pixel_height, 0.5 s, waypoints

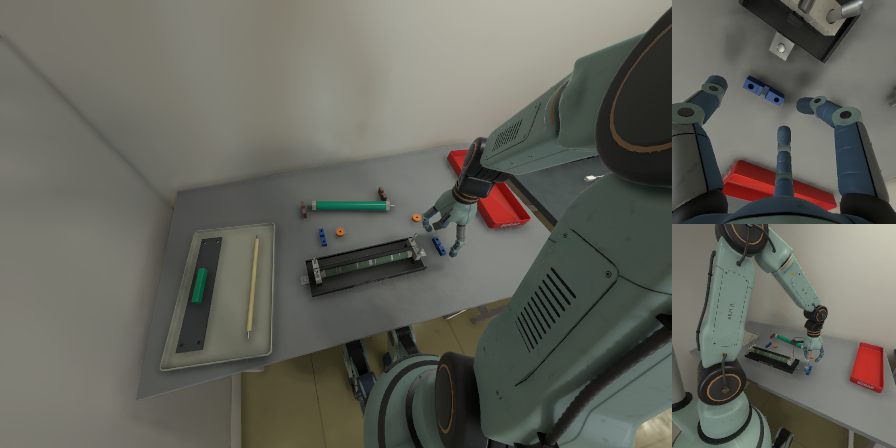R 295 538 343, 0 100 1, -24 -1 97, 68, tips 0 -75 147, 22 12 147, -23 13 147. Base. Head -14 56. Camera 591, 0 83 56, 100 0 0

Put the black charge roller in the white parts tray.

R440226067500500500504t500513500i510506495m491505495 B500500500
